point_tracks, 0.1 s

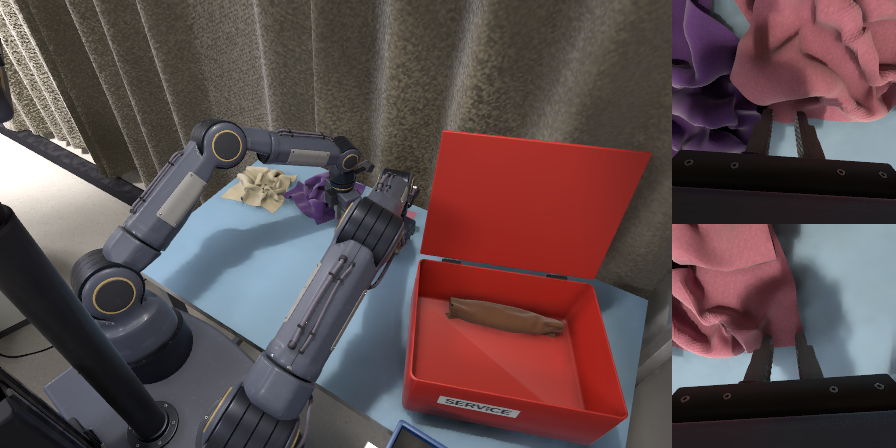R 138 64 1124, 2 68 73, 80 42 -42, 24. L 17 -16 1201, 0 70 72, 52 61 -59, 24. Base. Camera 868, 0 -70 -72
0: (390.8, 215.6, 1.036)
1: (380.3, 243.5, 1.133)
2: (394.6, 251.0, 1.115)
10: (341.5, 185.0, 1.115)
11: (345.2, 222.2, 1.188)
12: (337.0, 212.7, 1.214)
base: (0.000, 0.000, 0.000)

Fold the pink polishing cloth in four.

0: (390.9, 216.0, 1.036)
1: (380.4, 243.8, 1.134)
2: (394.8, 251.3, 1.115)
10: (341.3, 185.2, 1.116)
11: (345.1, 222.4, 1.189)
12: (336.8, 212.9, 1.215)
